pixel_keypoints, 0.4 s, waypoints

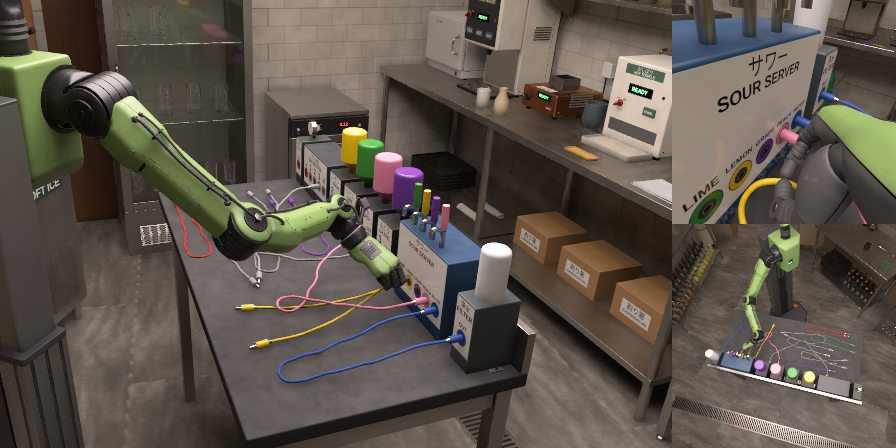R 136 140 1519, 35 72 60, 60 32 -73, 0, tips 18 37 107, 19 53 108, 6 44 68, -10 41 60. Base. Camera 845, 4 -90 -42

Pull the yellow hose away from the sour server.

R550424479552494470561499467t500503499i501497499m500500500r500500500 B500500500
